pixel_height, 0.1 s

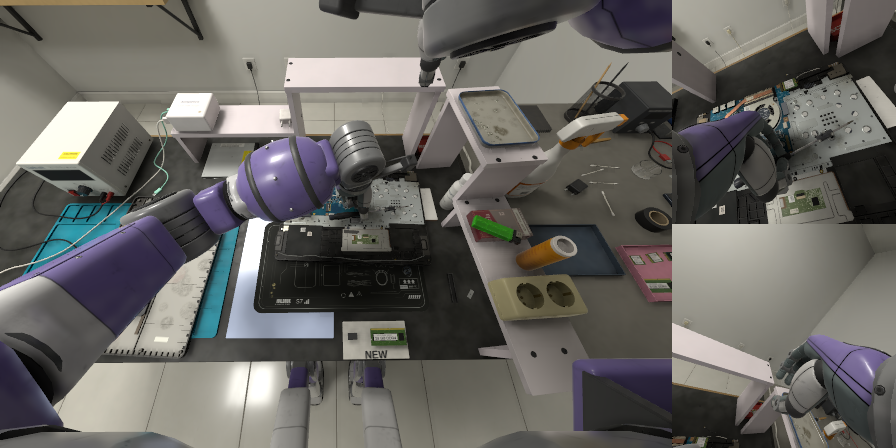R 123 162 316, 16 91 38, 34 -42 84, 24, tips 15 28 124, 24 67 125, 6 66 125, -10 40 66. L 62 465 257, 18 89 -41, 18 -44 -88, 0, tips 17 -40 105, 19 -58 108, 6 -45 62, -10 -44 55. Base. Head 0 63. Camera 499, 0 89 45, 100 0 0

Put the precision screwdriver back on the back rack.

R431062337500500500499t500500500i500500500m500500500r500500500 L361216034500498501501t501477485i507528472m500500500r500500500 E500499
